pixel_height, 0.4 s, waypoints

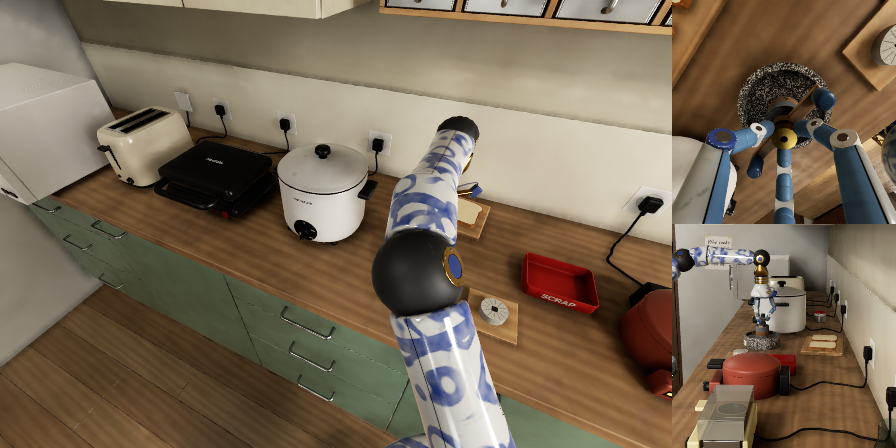R 215 505 499, -1 100 1, -28 1 -96, 27, tips 0 -21 147, 19 11 147, -19 11 147. Base. Camera 629, 0 69 73, 100 0 0

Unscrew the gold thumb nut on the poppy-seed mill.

R425234124500451499481t500517492i481488488m521488488
